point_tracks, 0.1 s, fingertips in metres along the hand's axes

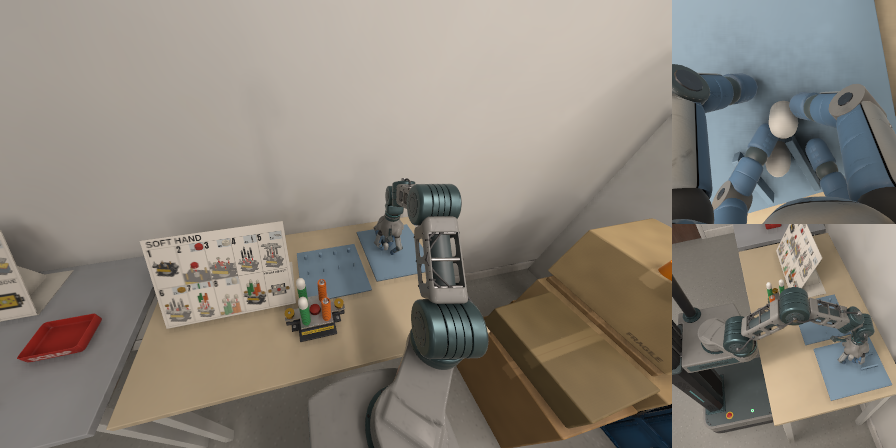R 217 91 977, 0 74 67, -53 -57 63, 67, tips 0 -43 157, 20 0 159, 0 43 157, -20 0 159. Base. Camera 748, 0 -75 -67
0: (389.3, 223.5, 0.897)
1: (391.6, 250.4, 0.950)
2: (378.3, 237.9, 1.005)
3 thumb: (0.000, -0.043, 0.157)
4 index: (0.020, 0.000, 0.159)
5 middle: (0.000, 0.043, 0.157)
6 ring: (-0.020, 0.000, 0.159)
base: (0.000, 0.000, 0.000)

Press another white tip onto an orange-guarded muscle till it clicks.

0: (389.3, 223.5, 0.897)
1: (391.2, 249.9, 0.952)
2: (378.7, 238.2, 1.003)
3 thumb: (0.000, -0.038, 0.157)
4 index: (0.018, 0.000, 0.158)
5 middle: (0.000, 0.038, 0.157)
6 ring: (-0.017, 0.000, 0.157)
